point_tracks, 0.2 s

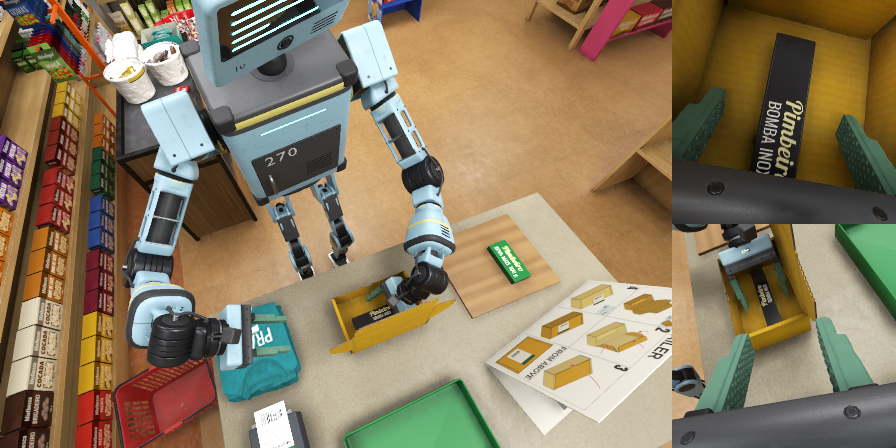R -113 232 657, 82 15 55, 18 84 -50, 50. L 119 261 909, -56 60 57, -35 -80 49, 88. Base. Camera 951, -8 -51 -86
0: (222.7, 335.9, 0.592)
1: (279.5, 316.6, 0.675)
2: (282.6, 350.7, 0.640)
10: (404.4, 293.6, 0.841)
11: (368.5, 295.8, 0.936)
12: (383.8, 330.9, 0.883)
base: (0.000, 0.000, 0.000)

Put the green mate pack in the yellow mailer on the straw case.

10: (408.3, 288.4, 0.822)
11: (371.3, 291.3, 0.917)
12: (387.1, 326.8, 0.864)
